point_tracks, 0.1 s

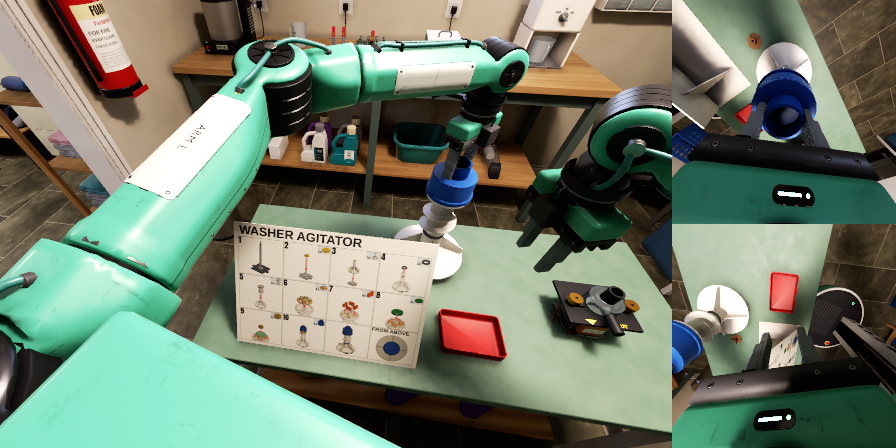R 311 44 448, 0 68 73, 12 72 -68, 38. L 266 -123 632, -1 68 73, 80 -44 42, 52. Base. Camera 700, 0 -68 -73
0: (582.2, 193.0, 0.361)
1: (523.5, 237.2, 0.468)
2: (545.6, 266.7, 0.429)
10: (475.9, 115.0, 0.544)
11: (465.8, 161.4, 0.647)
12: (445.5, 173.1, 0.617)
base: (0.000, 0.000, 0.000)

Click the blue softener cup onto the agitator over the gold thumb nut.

0: (582.3, 193.2, 0.360)
1: (523.6, 237.4, 0.468)
2: (545.8, 266.9, 0.428)
10: (476.3, 114.0, 0.542)
11: (464.9, 161.5, 0.643)
12: (447.4, 171.5, 0.617)
